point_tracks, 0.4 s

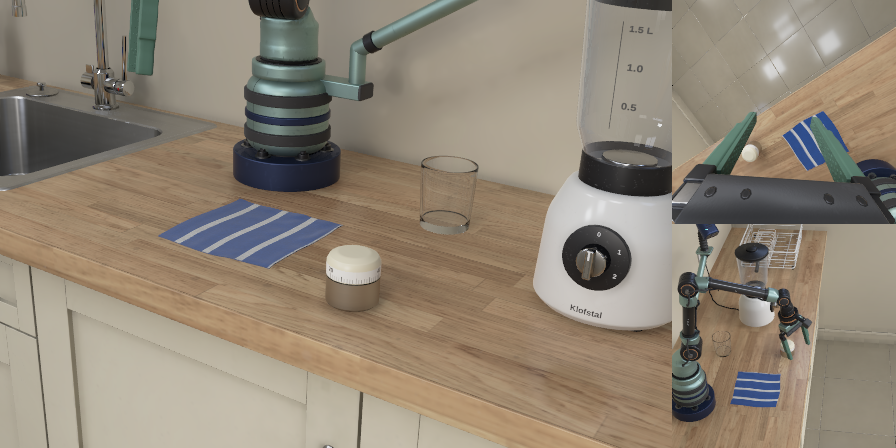R -217 -179 937, -11 98 17, -32 -20 92, 80. Camera 436, 4 -93 -36
0: (147.0, -50.1, 0.917)
1: (144.3, 62.8, 0.891)
2: (134.3, 60.7, 0.983)

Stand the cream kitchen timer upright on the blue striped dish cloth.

0: (228.3, -9.2, 0.954)
1: (248.0, 95.5, 0.921)
2: (191.0, 97.8, 0.989)
